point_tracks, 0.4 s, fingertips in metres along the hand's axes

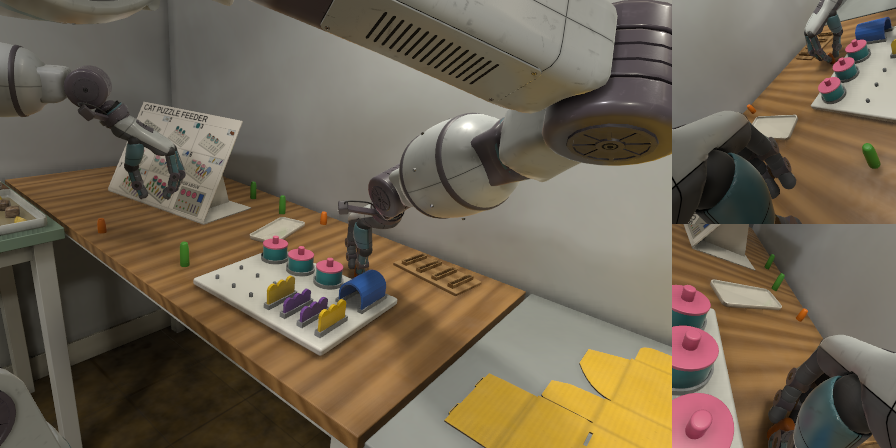R 51 88 1032, -9 91 42, -18 -42 89, 8, tips 22 43 153, 33 69 154, 9 73 154. L -415 -78 1072, -8 93 36, -94 6 -35, 30, tips 22 -33 153, 34 -83 155, 9 -84 154. Base. Camera 473, 8 -93 -35
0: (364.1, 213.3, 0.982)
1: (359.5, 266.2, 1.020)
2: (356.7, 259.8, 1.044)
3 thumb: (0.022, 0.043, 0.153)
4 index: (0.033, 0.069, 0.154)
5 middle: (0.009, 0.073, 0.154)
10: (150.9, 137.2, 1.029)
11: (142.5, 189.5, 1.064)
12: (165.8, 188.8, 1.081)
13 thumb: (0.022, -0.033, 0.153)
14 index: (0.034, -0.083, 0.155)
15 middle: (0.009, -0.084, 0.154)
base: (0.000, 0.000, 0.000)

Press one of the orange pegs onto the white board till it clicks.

0: (363.8, 205.0, 0.974)
1: (358.7, 257.6, 1.015)
2: (356.7, 253.2, 1.033)
3 thumb: (0.024, 0.063, 0.146)
4 index: (0.032, 0.059, 0.150)
5 middle: (0.008, 0.063, 0.150)
10: (150.9, 137.1, 1.029)
11: (142.6, 189.4, 1.063)
12: (165.8, 188.7, 1.081)
